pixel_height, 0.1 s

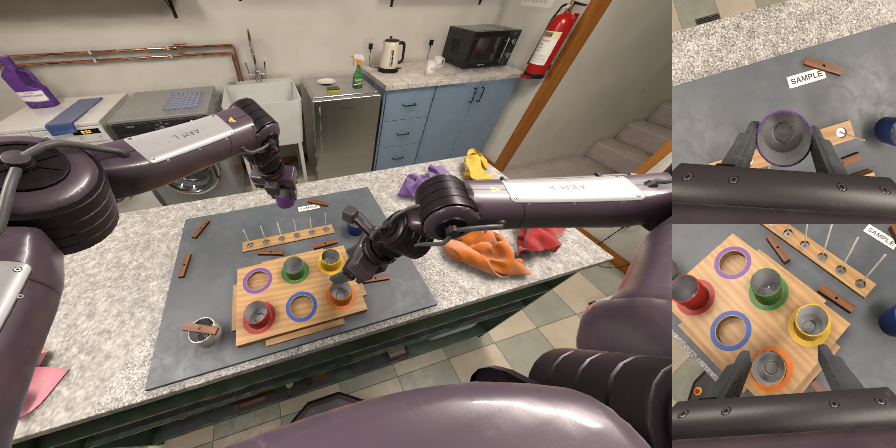R 19 464 295, -47 84 26, 47 0 88, 76. L -157 444 529, 4 94 35, 99 0 -10, 55. Base. Camera 599, 0 73 68, 100 0 0

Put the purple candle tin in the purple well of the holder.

R346248137496513493500 L276203160499499500490 B500500500
